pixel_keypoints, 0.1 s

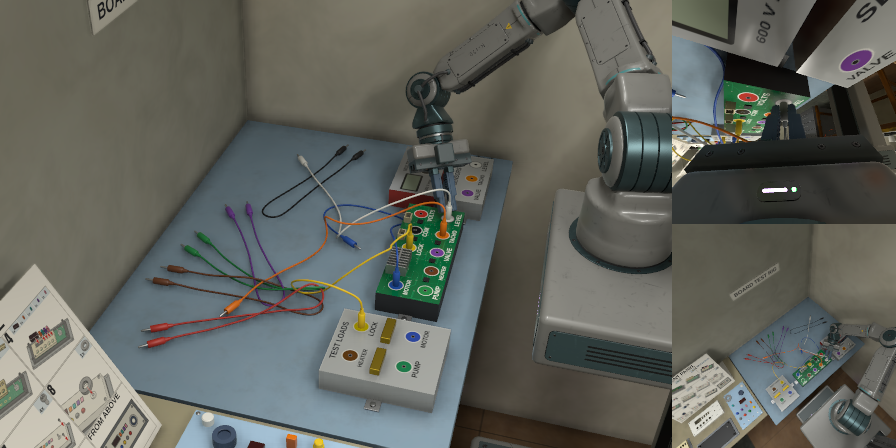R 211 -34 1669, 15 99 -7, 97 -14 21, 10. Base. Camera 1008, 1 -81 -58

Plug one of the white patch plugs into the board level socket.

R599379499605471500614469499 B500500500
